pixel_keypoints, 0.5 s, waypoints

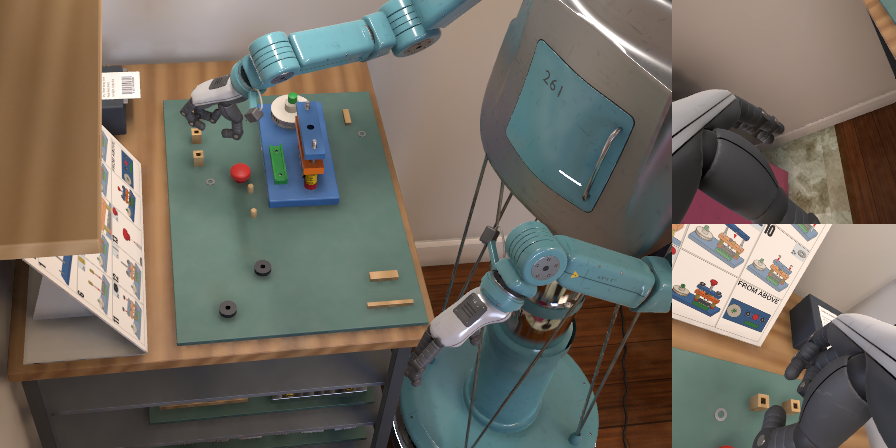R -215 -159 1689, -7 65 76, -94 -30 17, 18, tips 16 24 106, 17 70 108, 6 43 75. L 160 195 1413, -8 65 76, 83 -37 41, 96, tips 15 12 123, 21 -106 124, 4 -106 125. Base. Camera 2105, 8 -65 -76

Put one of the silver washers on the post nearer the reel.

R375352546385427544369419543t500505499i501492498m500500497 L621625500 B500500500
